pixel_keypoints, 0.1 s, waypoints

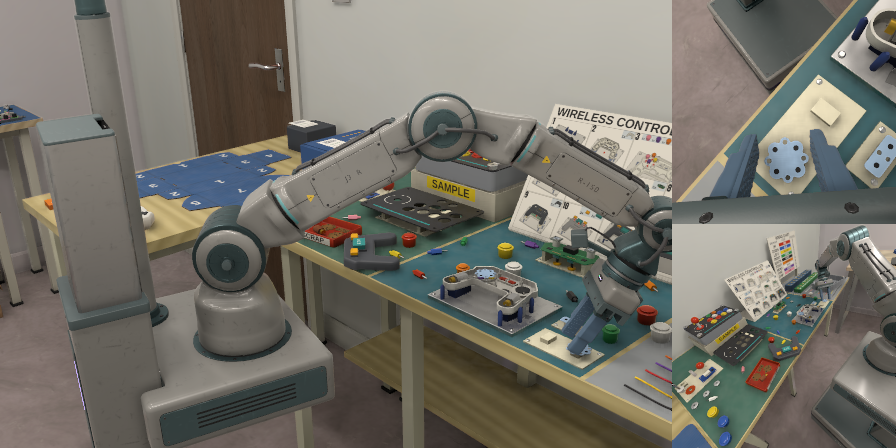R 378 180 1157, -45 81 38, 12 -37 92, 43. Base. Camera 649, -5 -93 -37

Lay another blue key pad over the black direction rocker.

R780586504739690503732659503 B501500500
